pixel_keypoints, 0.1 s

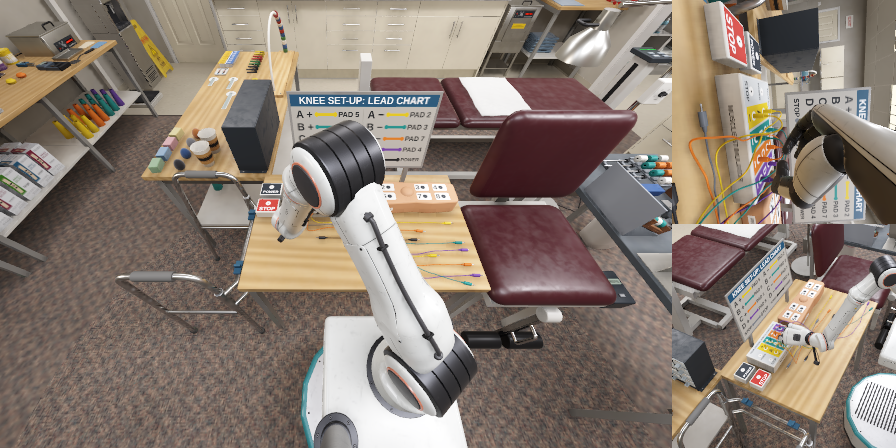R -51 -96 964, 61 3 79, -45 -81 37, 3, tips 24 49 155, 26 84 157, 9 62 104, -14 57 91, -30 55 83. Base. Head 0 54. Camera 864, 0 -58 -81

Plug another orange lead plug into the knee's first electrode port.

R472455484493469491489459495t500500500i500500500m500500501r500500502l500500502 B500500500
